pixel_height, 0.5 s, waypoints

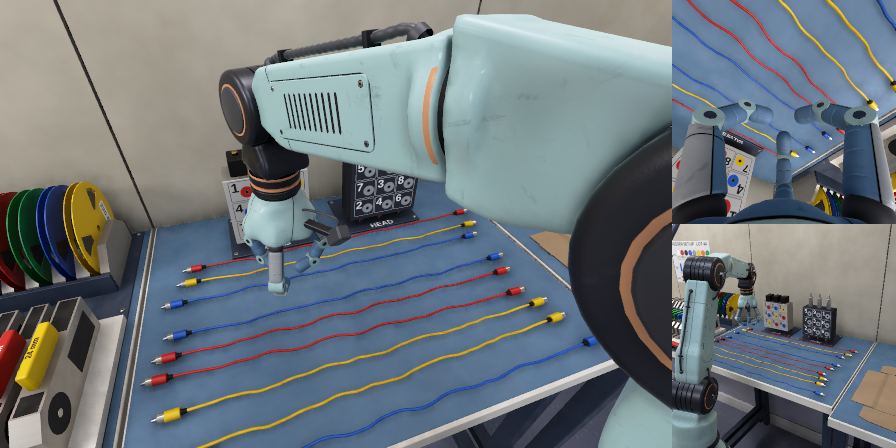R -74 363 342, -1 100 -1, -88 -1 -47, 27, tips 0 -21 133, 19 11 133, -19 11 133. Base. Head -18 38. Camera 488, 0 62 79, 100 0 0

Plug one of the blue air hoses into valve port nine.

R191292045499478504501t500500500i501500500m499500500 B500500500
